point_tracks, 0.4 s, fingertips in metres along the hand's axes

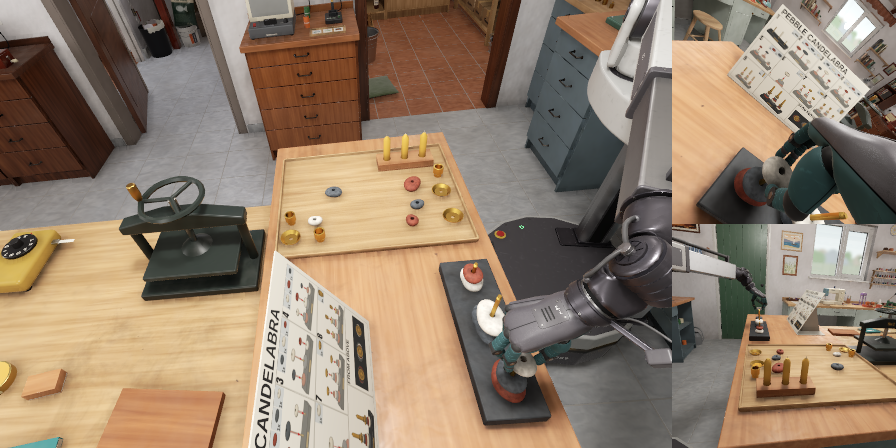R 295 217 585, 9 69 72, -99 9 4, 33, tips 16 20 122, 24 68 123, 6 67 123, -8 29 64, -17 31 57. Base. Camera 1532, -9 -69 -72
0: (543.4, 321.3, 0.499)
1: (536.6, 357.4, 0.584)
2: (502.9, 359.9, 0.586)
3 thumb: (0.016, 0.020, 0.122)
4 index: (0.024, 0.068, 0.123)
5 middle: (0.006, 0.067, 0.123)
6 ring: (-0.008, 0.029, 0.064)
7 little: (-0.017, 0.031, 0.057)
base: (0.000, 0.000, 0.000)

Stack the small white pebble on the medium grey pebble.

0: (541.6, 322.2, 0.502)
1: (530.4, 358.3, 0.588)
2: (506.3, 360.1, 0.589)
3 thumb: (0.017, 0.045, 0.115)
4 index: (0.022, 0.054, 0.120)
5 middle: (0.006, 0.056, 0.119)
6 ring: (-0.008, 0.029, 0.062)
7 little: (-0.016, 0.031, 0.057)
